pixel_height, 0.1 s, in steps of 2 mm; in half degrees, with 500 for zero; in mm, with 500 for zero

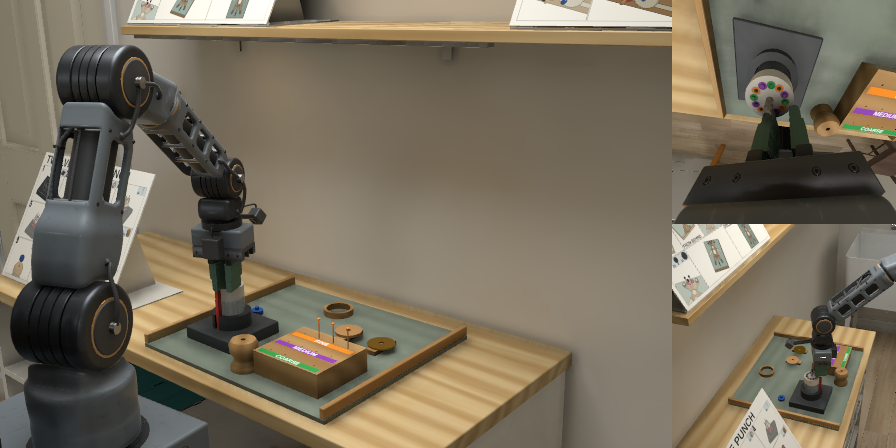R -207 490 1332, 1 100 1, 94 0 -35, 16. Camera 1464, -1 28 96, 100 3 0

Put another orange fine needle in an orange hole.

R225275492500500500500
